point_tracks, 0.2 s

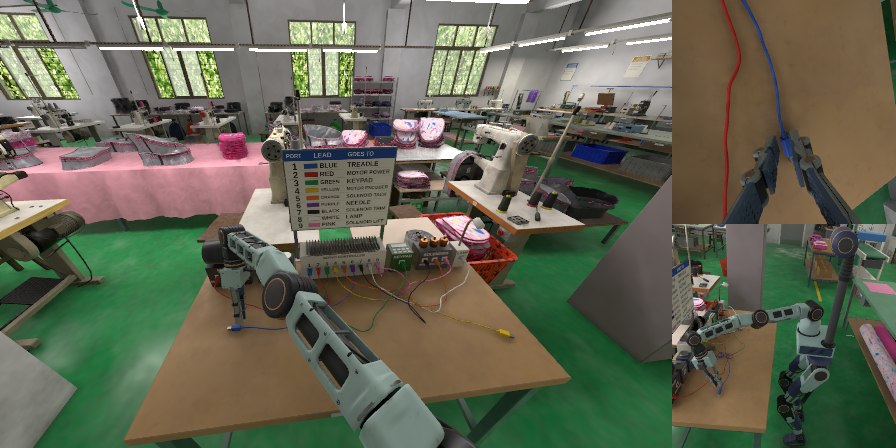R -325 312 762, 1 98 18, 7 18 -98, 17. Base. Head -6 32. Camera 722, 0 -85 -53
0: (236.2, 281.7, 0.741)
1: (241.3, 311.7, 0.781)
2: (237.5, 318.0, 0.744)
base: (0.000, 0.000, 0.000)
head: (-0.102, 0.563)

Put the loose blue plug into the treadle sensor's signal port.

0: (230.5, 285.3, 0.736)
1: (236.9, 313.8, 0.783)
2: (232.2, 321.9, 0.739)
head: (-0.101, 0.561)
